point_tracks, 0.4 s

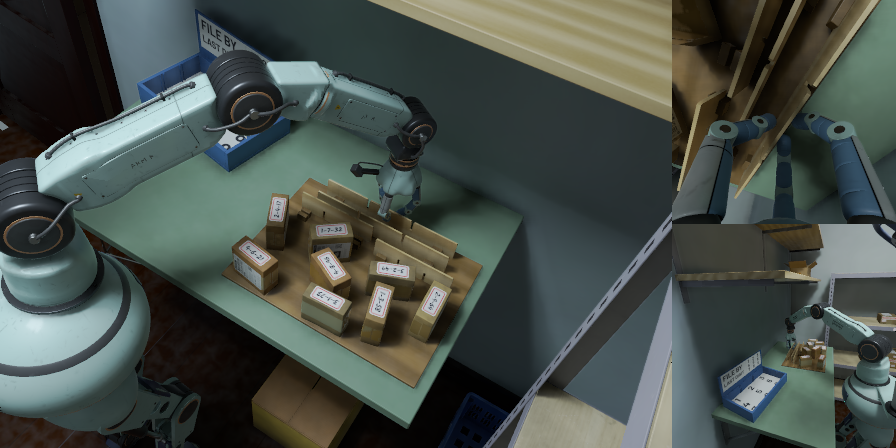R 122 -29 1312, -8 65 76, 52 -62 59, 22, tips 0 -19 146, 16 9 147, -16 10 147. Base. Camera 1047, 8 -63 -78
0: (399.5, 171.1, 1.221)
1: (386.0, 215.7, 1.299)
2: (394.8, 204.2, 1.324)
3: (0.000, -0.019, 0.146)
4: (0.016, 0.009, 0.147)
5: (-0.016, 0.010, 0.147)
base: (0.000, 0.000, 0.000)

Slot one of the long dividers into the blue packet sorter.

0: (399.5, 171.8, 1.223)
1: (386.6, 215.5, 1.303)
2: (394.3, 205.5, 1.324)
3: (0.000, -0.015, 0.146)
4: (0.012, 0.006, 0.147)
5: (-0.012, 0.007, 0.147)
